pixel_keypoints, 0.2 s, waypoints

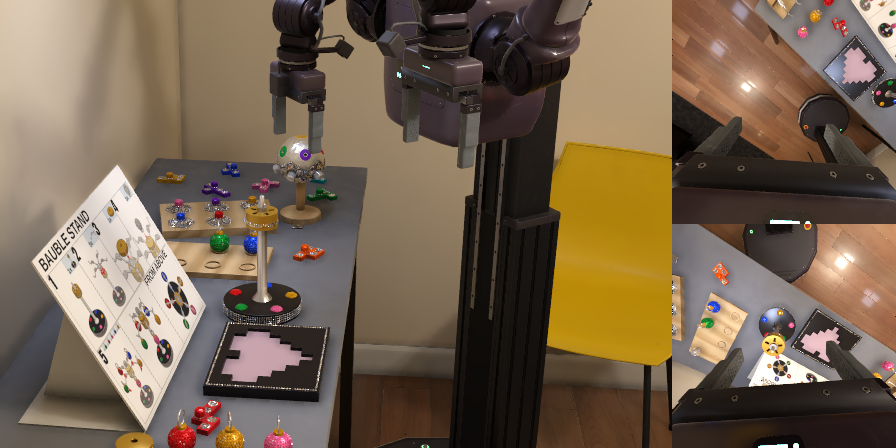R -67 -149 1904, -2 93 37, 52 33 -79, 110. L 132 -103 1457, -2 93 37, -52 -33 79, 110. Base. Camera 899, 2 -93 -37

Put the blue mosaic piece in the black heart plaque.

R457265503444357495469378512 L605245501571360501630401501 B500500500
